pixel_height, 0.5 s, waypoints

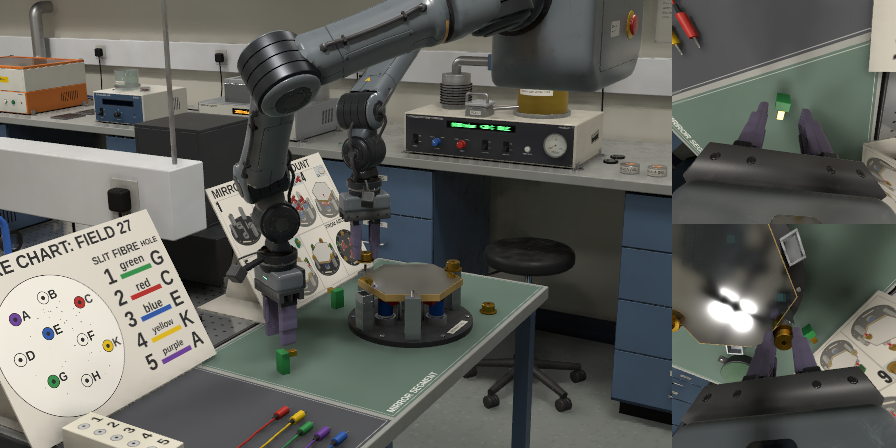R 48 561 1752, 0 100 -1, -97 0 -23, 25. L -110 619 1478, 0 100 0, -52 0 86, 44. Base. Camera 695, -1 27 96, 100 2 0

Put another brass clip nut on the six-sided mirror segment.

R364255125500500500475 L279332075 B500500500
